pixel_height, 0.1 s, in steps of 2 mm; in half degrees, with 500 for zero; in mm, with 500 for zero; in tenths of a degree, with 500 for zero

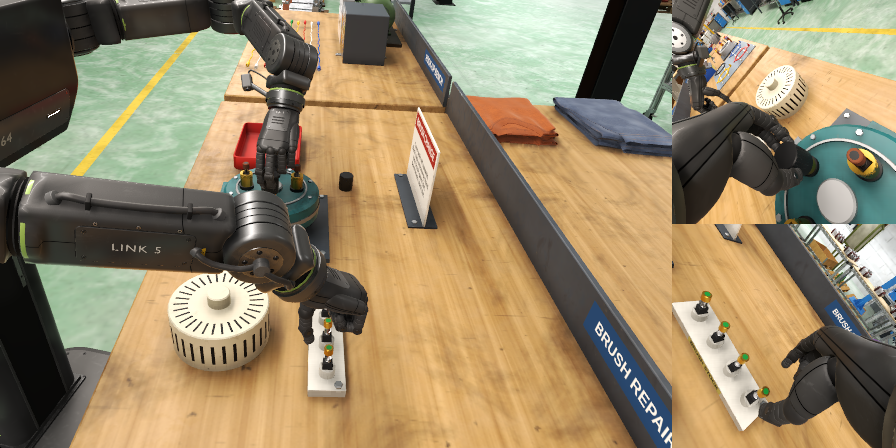R 27 461 442, 0 100 0, 91 0 42, 30, tips 13 10 105, 12 69 105, 5 37 62, -9 33 56, -18 33 50. L -83 422 752, 0 100 2, 15 -2 99, 22, tips 12 -22 104, 20 -57 105, 4 -56 104, -8 -34 53, -17 -33 48. Base. Camera 1435, 4 56 83, 100 -7 0

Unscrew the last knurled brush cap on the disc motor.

R331329487500500500501t500500500i500501500m500500500r500500500l500500500 L269176507498432499485t504469487i498518495m500516494r500500498l500500498 B500500500
